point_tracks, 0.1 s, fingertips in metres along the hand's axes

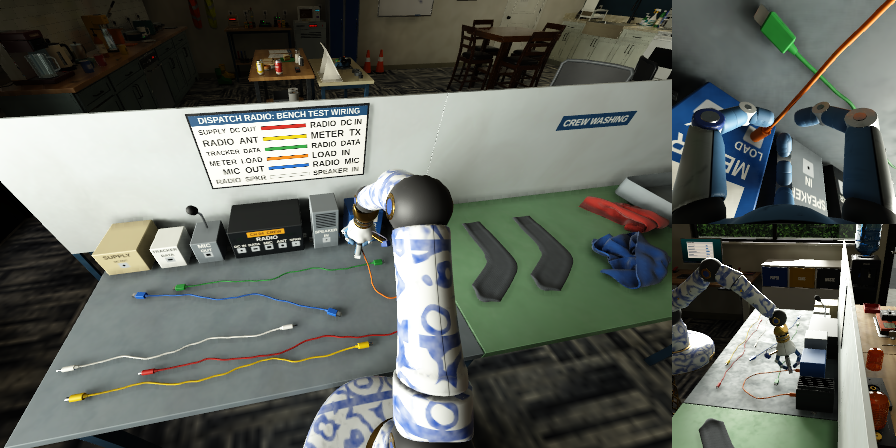R 75 79 933, -4 58 81, -93 28 -25, 26, tips 0 -21 132, 19 10 132, -18 10 132. Base. Head -10 42. Camera 722, 0 -74 -67
0: (360.9, 226.0, 0.836)
1: (362.7, 243.8, 0.939)
2: (350.7, 247.9, 0.928)
3 thumb: (0.000, -0.021, 0.132)
4 index: (0.019, 0.010, 0.132)
5 middle: (-0.018, 0.010, 0.132)
base: (0.000, 0.000, 0.000)
head: (-0.173, 0.734)

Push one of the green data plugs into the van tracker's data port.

0: (361.7, 223.8, 0.818)
1: (364.1, 242.1, 0.922)
2: (350.4, 246.7, 0.909)
3 thumb: (0.000, -0.024, 0.132)
4 index: (0.021, 0.012, 0.132)
5 middle: (-0.021, 0.012, 0.132)
